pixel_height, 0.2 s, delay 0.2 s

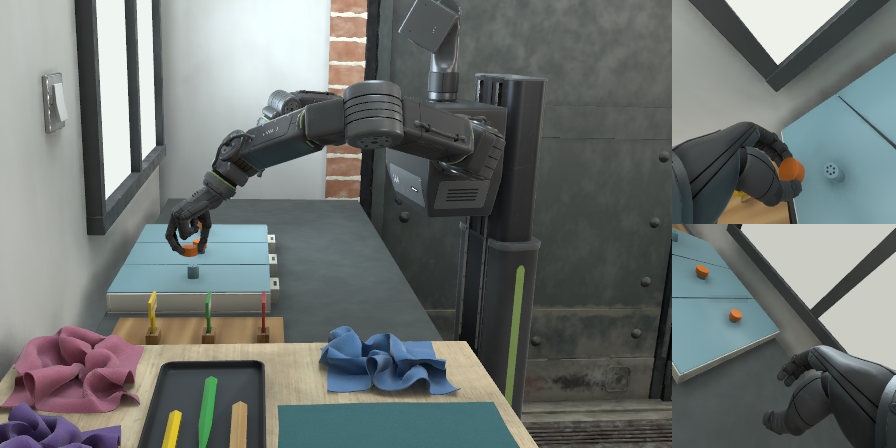R -216 349 1875, 0 100 -1, -93 0 -36, 39, tips 13 13 104, 20 65 105, 6 66 105, -9 34 55, -18 33 50. L -261 386 1303, 0 100 -1, 95 0 32, 23, tips 13 -22 104, 20 -58 105, 5 -56 105, -9 -36 47, -19 -35 43. Base. Camera 501, 1 25 97, 100 -3 0

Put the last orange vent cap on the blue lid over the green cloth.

R248172152500500500501t500500500r500500500l500500500 L192247103501528500485t501488497i499505499m500507497r500500500l501501500 B500500500
